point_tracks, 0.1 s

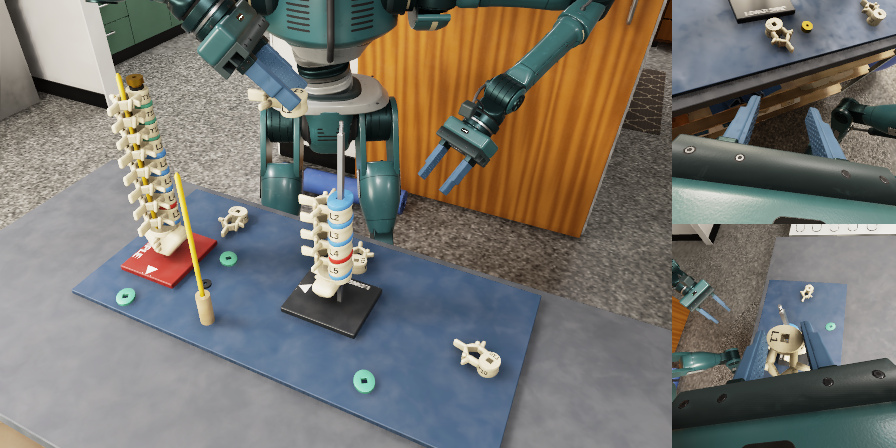R -56 -172 705, 71 60 36, -11 61 -79, 40. L 195 -86 1069, -61 78 13, -52 -52 67, 55. Base. Camera 701, 0 -79 -61
0: (218.4, 22.7, 0.662)
1: (295.5, 81.3, 0.728)
2: (287.2, 100.5, 0.681)
10: (473.7, 130.2, 1.053)
11: (422.3, 170.4, 1.094)
12: (447.0, 188.4, 1.043)
base: (0.000, 0.000, 0.000)

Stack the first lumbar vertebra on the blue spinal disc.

0: (220.1, 22.7, 0.662)
1: (296.5, 82.6, 0.725)
2: (289.4, 99.1, 0.684)
10: (473.6, 130.2, 1.053)
11: (422.2, 170.3, 1.094)
12: (446.9, 188.3, 1.043)
